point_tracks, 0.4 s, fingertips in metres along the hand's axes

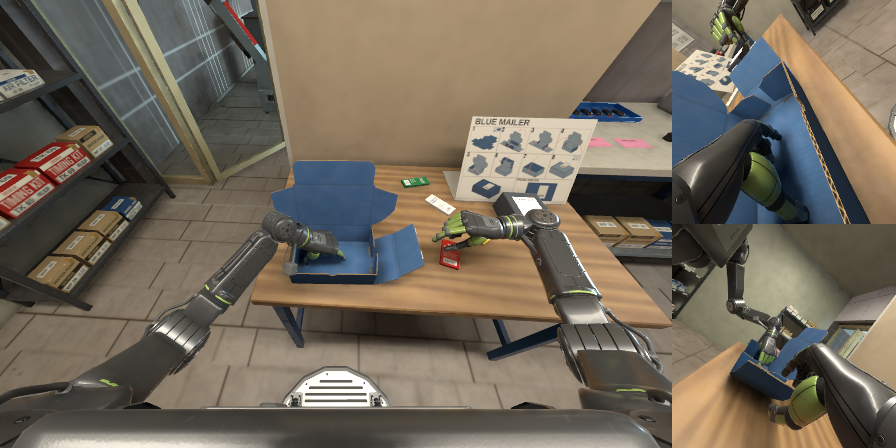R 291 53 610, -67 45 59, -74 -47 -48, 29, tips 15 16 124, 15 76 125, 6 44 74, -10 40 66, -21 39 60. L -32 114 701, -1 55 84, -99 12 -8, 72, tips 15 13 122, 15 -103 124, 6 -44 74, -10 -40 66, -21 -39 60. Base. Head 0 50. Camera 623, 0 -64 -77
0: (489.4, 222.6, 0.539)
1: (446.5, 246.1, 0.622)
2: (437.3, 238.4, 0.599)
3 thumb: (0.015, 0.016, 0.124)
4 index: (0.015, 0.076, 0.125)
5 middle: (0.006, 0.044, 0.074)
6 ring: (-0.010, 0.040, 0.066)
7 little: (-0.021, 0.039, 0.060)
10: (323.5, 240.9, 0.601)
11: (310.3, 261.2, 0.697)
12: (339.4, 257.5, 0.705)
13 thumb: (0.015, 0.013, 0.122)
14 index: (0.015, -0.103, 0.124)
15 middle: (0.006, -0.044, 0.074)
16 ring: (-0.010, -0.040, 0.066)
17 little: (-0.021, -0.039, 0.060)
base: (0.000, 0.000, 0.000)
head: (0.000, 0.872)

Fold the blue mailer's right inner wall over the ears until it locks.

0: (473.3, 235.5, 0.582)
1: (435.3, 256.2, 0.664)
2: (426.4, 249.5, 0.641)
3 thumb: (0.015, 0.017, 0.124)
5 middle: (0.006, 0.043, 0.074)
6 ring: (-0.011, 0.040, 0.066)
7 little: (-0.020, 0.039, 0.060)
10: (323.1, 243.4, 0.610)
11: (312.0, 263.2, 0.706)
12: (336.0, 260.2, 0.713)
13 thumb: (0.015, 0.008, 0.123)
14 index: (0.015, -0.091, 0.128)
16 ring: (-0.010, -0.041, 0.066)
17 little: (-0.021, -0.039, 0.059)
base: (0.000, 0.000, -0.001)
